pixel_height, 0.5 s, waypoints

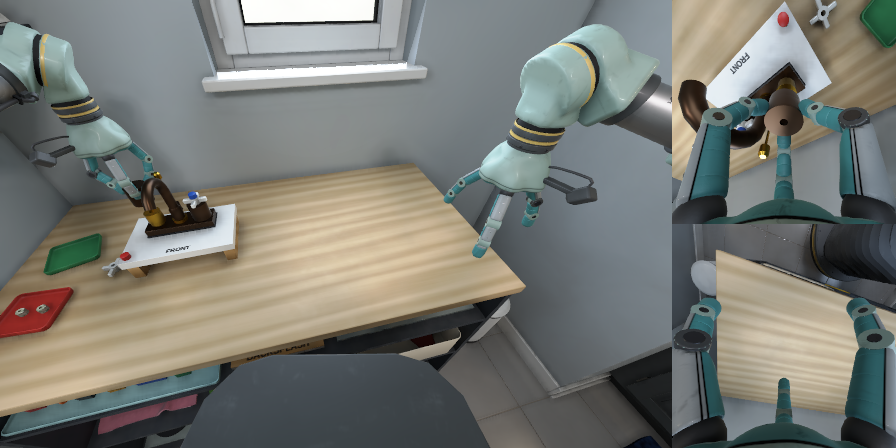R 277 309 333, 0 100 0, -100 0 -1, 142, tips 0 -82 147, 71 41 147, -71 41 147. L -447 315 449, 3 100 0, -99 3 -11, 38, tips 0 27 146, 24 -14 146, -23 -13 146. Base. Camera 511, 0 69 72, 100 0 0

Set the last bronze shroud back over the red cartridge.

R484220202 L140195170501500500485t500488496i485509493m514508494 B500500500
